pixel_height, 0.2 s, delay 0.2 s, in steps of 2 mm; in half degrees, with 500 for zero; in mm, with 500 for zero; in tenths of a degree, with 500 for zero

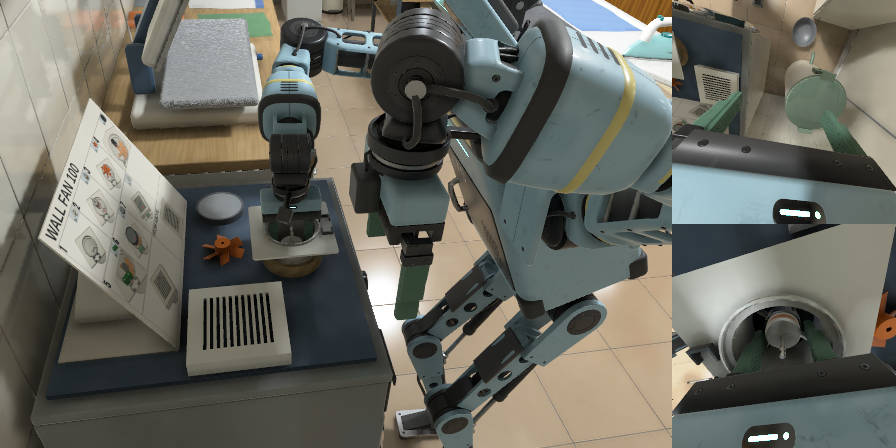R -58 732 851, 0 100 0, -99 0 -17, 54. L 71 380 414, 0 100 0, 17 0 -99, 110. Base. Camera 1630, 3 62 78, 100 -4 0

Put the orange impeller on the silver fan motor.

R290236456500500500500 L389262625 B500500500
